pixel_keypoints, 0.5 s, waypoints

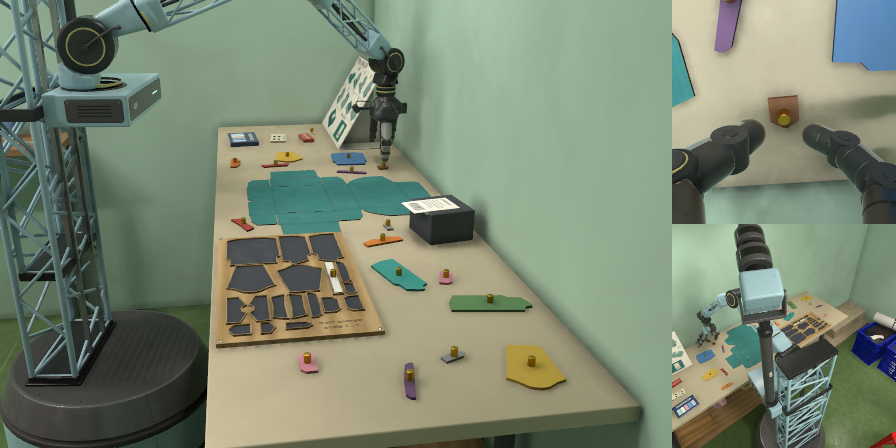R 151 -225 2085, 0 93 36, -2 -36 93, 30, tips 0 -28 176, 30 123 158, 0 26 178, -30 123 159. Base. Camera 582, 0 -93 -36

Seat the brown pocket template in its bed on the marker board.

R548346505547404508546400501t500507500i500501499m500492500r500502498 B500500500
